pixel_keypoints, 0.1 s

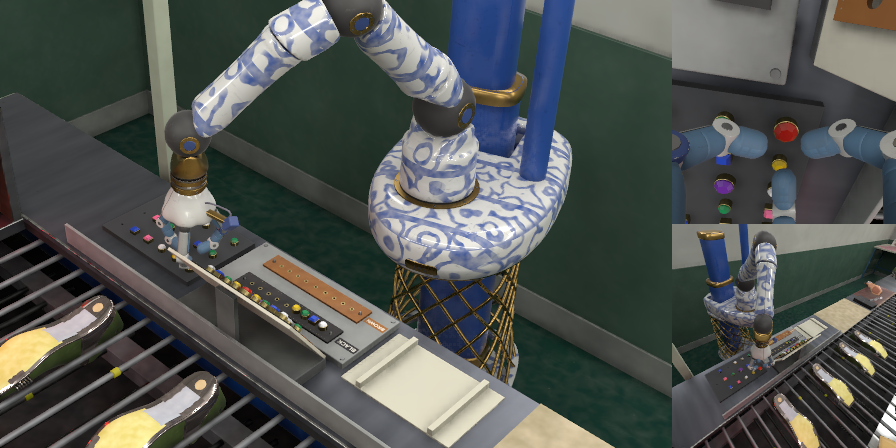R -254 54 1724, -8 78 62, -90 21 -39, 27, tips 0 -22 133, 19 11 133, -18 11 133. Base. Camera 1068, 2 -82 -57

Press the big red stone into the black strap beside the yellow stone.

R353469503367546503340557502t500500499i499500500m500500500
